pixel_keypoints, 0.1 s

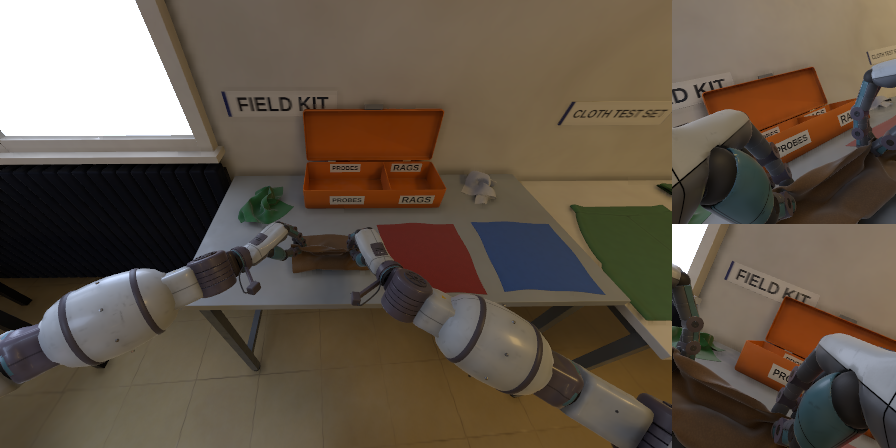R 54 78 724, -27 19 94, -10 -98 17, 0, tips 22 51 152, 30 69 154, 6 66 153. L -115 73 726, 48 31 82, -31 94 -17, 0, tips 22 -53 152, 31 -71 155, 6 -67 153. Base. Head 0 45. Camera 1447, 0 -71 -71

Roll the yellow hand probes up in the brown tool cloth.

R533532498t501509497i499492497m500498499 L433521499t501491497i499511496m500501500 B500500500
